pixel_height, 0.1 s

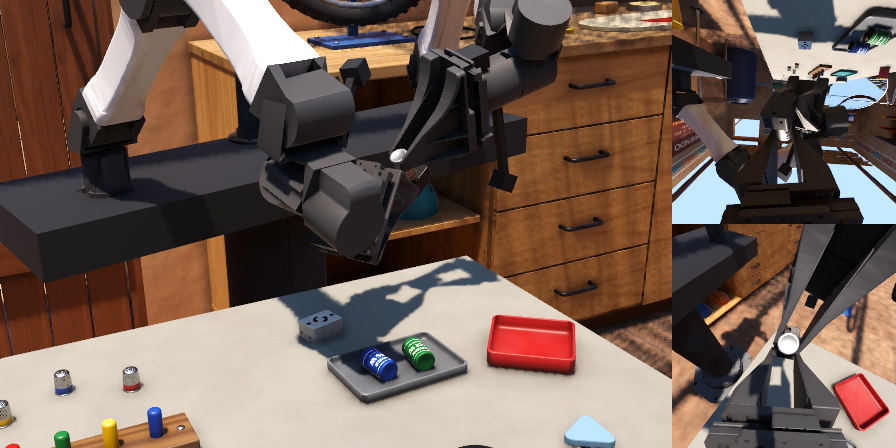R 65 293 891, 55 53 65, 77 -4 -63, 28. L 68 258 893, -87 25 -43, 48 19 -86, 20. Camera 428, -1 35 94, 100 3 0

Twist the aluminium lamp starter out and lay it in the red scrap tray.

R400190132499500500490 L403160167499500500490
